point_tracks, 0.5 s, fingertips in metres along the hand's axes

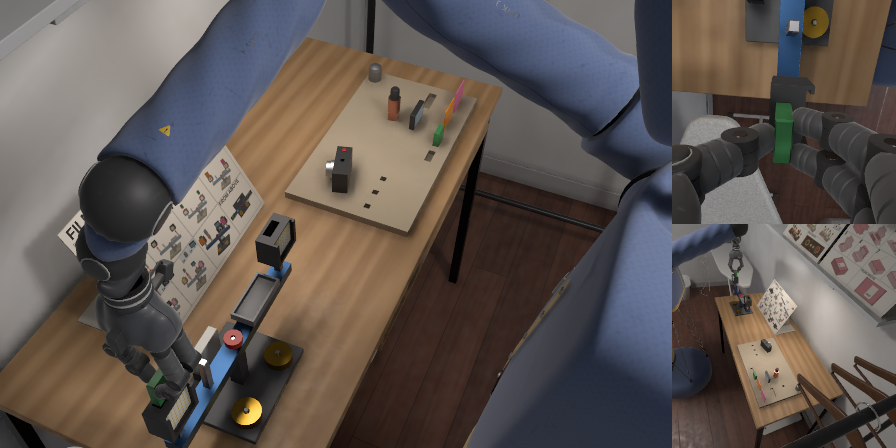R -244 208 1002, 2 69 72, 92 27 -28, 8, tips 0 -17 176, 15 14 178, -15 14 178. Base. Camera 1156, 0 -68 -73
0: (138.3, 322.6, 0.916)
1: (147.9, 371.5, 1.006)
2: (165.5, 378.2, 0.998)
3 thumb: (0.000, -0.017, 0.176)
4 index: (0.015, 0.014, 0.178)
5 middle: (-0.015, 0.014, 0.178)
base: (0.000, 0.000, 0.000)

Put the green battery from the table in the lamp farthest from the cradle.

0: (139.8, 329.1, 0.924)
1: (151.6, 378.0, 1.013)
2: (164.0, 382.7, 1.007)
3 thumb: (0.000, 0.001, 0.168)
4 index: (0.015, 0.000, 0.172)
5 middle: (-0.015, 0.000, 0.172)
